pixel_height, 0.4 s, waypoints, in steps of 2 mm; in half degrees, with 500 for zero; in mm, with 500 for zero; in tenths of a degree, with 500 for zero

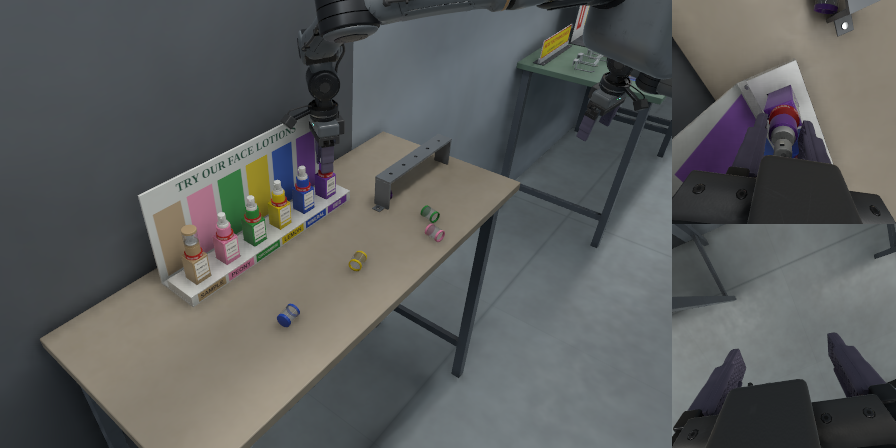R 696 678 1322, -2 98 20, 79 -11 61, 94. L -30 674 1133, 1 100 0, 28 0 -96, 37. Base. Camera 1611, 0 60 80, 100 0 0

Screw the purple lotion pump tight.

R593126467 L324162469500445500500 B500500500
